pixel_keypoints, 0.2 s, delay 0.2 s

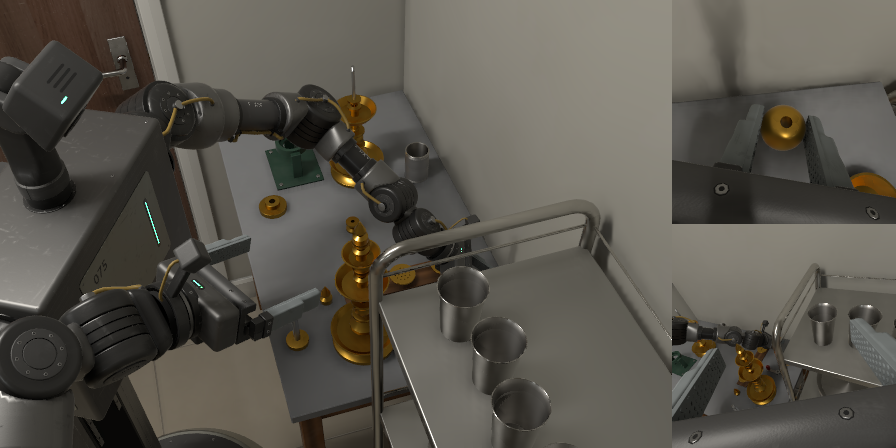R -71 54 873, 70 -26 66, 69 48 -54, 110. L 319 113 1624, 77 47 44, -8 74 -66, 36. Base. Camera 2112, -5 -67 -74

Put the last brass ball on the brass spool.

R348622500 L594472486634518495634508480 B500500500
